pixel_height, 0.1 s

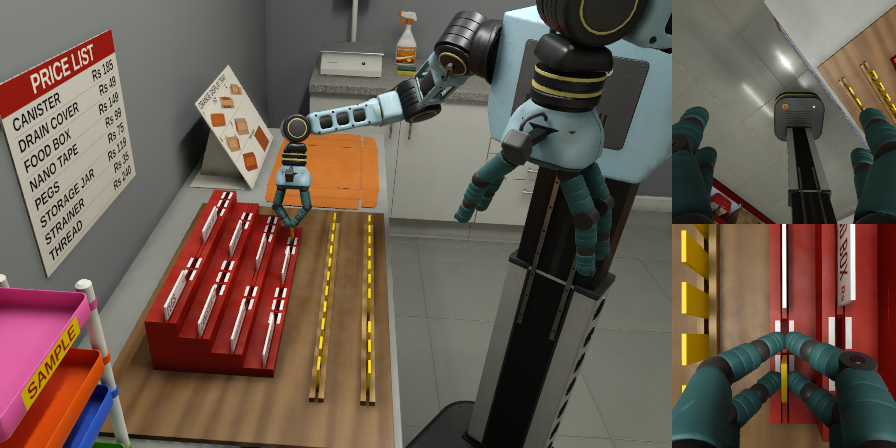R -82 672 1129, -2 92 -40, -100 0 5, 0, tips 19 -6 131, 19 7 131, -19 9 131, -19 -9 131. L 209 282 474, 0 100 0, -73 0 68, 112, tips 19 66 131, 19 -66 131, -19 -66 131, -19 66 131. Base. Camera 774, 2 51 86, 100 -4 0

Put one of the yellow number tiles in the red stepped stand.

R291221099501500500500t500502499i500496499m500495498r500505498 L529228492500500500500 B500500500
